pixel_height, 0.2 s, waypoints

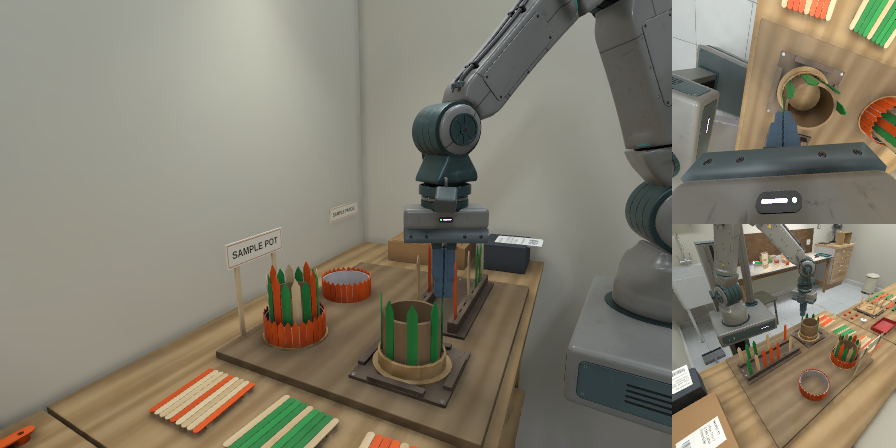R 147 216 532, 0 100 1, -99 0 16, 1. Camera 363, -1 21 98, 100 4 0

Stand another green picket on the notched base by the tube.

R441294135500500500499
